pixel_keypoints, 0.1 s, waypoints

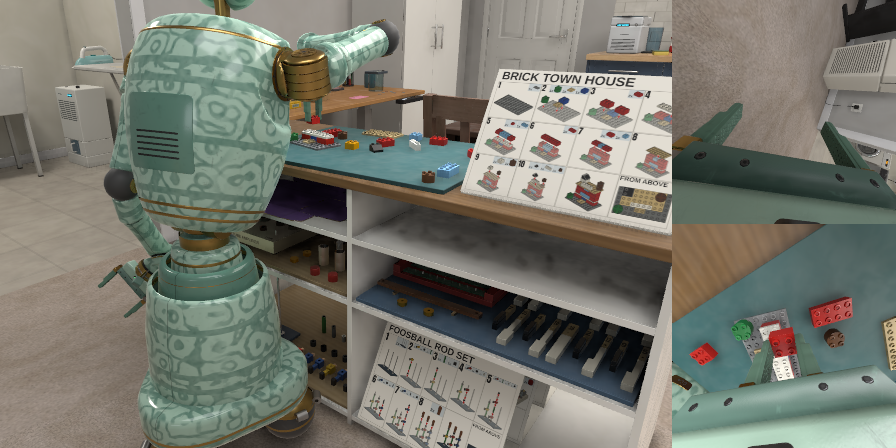R -73 -344 1680, 2 93 36, 79 -23 57, 30. L -679 231 1612, -75 65 12, -65 -76 -1, 110. Base. Camera 1148, -1 -93 -36

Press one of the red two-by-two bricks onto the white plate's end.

R472284497470341501476341491 L308573500 B500500500
